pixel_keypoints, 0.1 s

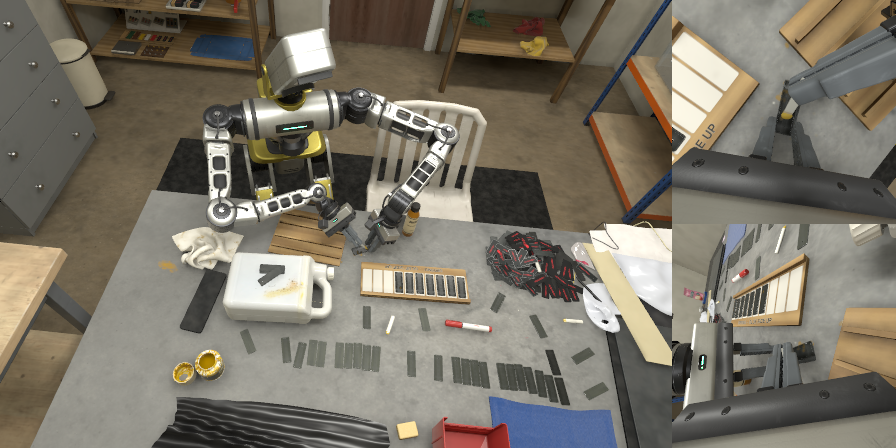R 69 58 1318, 64 73 22, -76 57 31, 1. L 116 70 1355, -36 64 68, -36 -76 54, 23. Base. Camera 1848, 4 -59 -81

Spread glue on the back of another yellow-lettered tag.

R501483505527523507524525505 L550496500532524498535537502 B500500500
